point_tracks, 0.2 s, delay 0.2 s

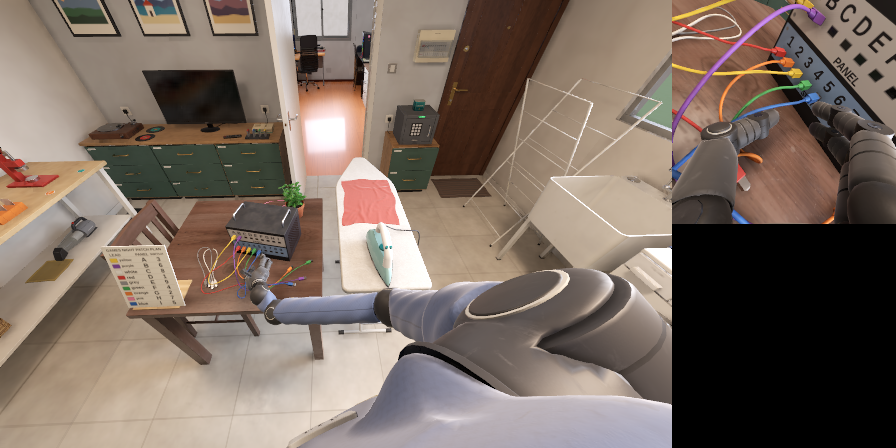R -389 205 1141, -38 -26 89, 69 -72 8, 42, tips 0 -18 177, 15 46 178, -15 47 178. Base. Camera 1736, 0 -72 -69
0: (256.4, 276.9, 1.034)
1: (249.8, 270.0, 1.138)
2: (259.0, 260.7, 1.143)
3: (0.000, -0.018, 0.177)
4: (0.015, 0.046, 0.178)
5: (-0.015, 0.047, 0.178)
base: (0.000, 0.000, 0.000)

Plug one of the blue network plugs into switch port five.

0: (253.8, 275.1, 1.039)
1: (247.6, 268.2, 1.143)
2: (256.9, 259.0, 1.148)
4: (0.015, 0.046, 0.179)
